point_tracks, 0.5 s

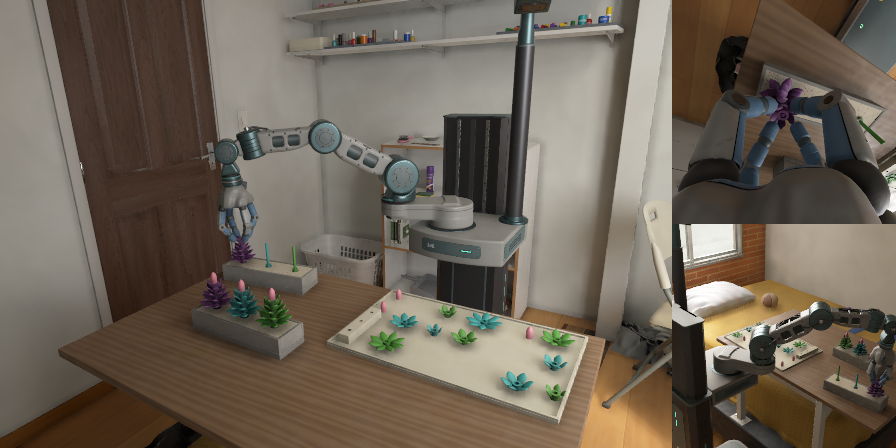R -296 33 1477, 9 95 30, 61 19 -77, 32, tips 0 -25 157, 25 0 157, 0 26 158, -24 0 157. Base. Camera 601, -4 -95 -30
0: (233.4, 196.5, 1.441)
1: (235.7, 232.1, 1.497)
2: (243.5, 235.5, 1.457)
3: (0.000, -0.025, 0.157)
4: (0.025, 0.000, 0.157)
5: (0.000, 0.026, 0.158)
6: (-0.024, 0.000, 0.157)
base: (0.000, 0.000, 0.000)

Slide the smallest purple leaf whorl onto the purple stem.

0: (233.8, 198.7, 1.442)
1: (236.1, 234.2, 1.498)
2: (243.6, 237.6, 1.460)
3: (0.000, -0.024, 0.157)
4: (0.024, 0.000, 0.157)
5: (0.000, 0.024, 0.157)
6: (-0.024, -0.001, 0.157)
